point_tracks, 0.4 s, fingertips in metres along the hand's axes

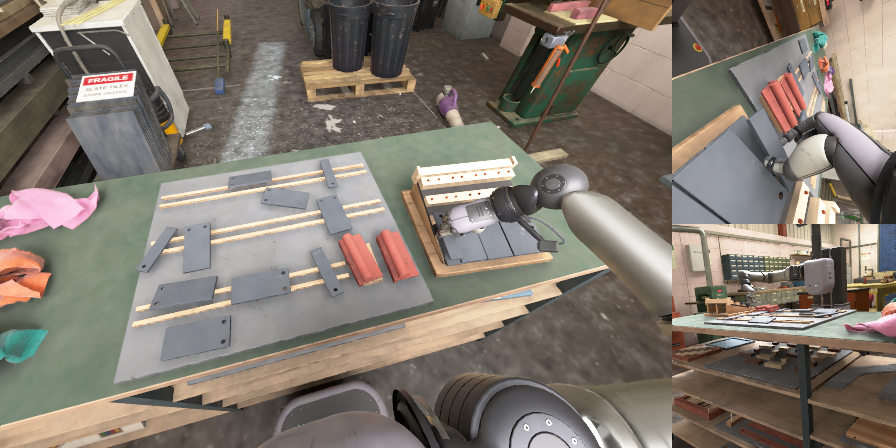R 245 22 556, -4 32 95, -99 11 -8, 12, tips 15 23 105, 12 58 105, 5 38 53, -8 36 47. Base. Head -14 53. Camera 1352, 0 -61 -80
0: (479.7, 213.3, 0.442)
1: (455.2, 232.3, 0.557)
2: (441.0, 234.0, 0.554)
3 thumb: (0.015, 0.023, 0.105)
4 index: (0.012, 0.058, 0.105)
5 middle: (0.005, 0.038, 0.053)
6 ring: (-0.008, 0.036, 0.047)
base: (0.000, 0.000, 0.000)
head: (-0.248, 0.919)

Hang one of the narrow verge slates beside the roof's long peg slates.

0: (478.8, 214.4, 0.447)
1: (452.0, 233.4, 0.561)
2: (443.3, 234.4, 0.559)
3 thumb: (0.017, 0.043, 0.098)
4 index: (0.016, 0.039, 0.099)
6 ring: (-0.008, 0.035, 0.047)
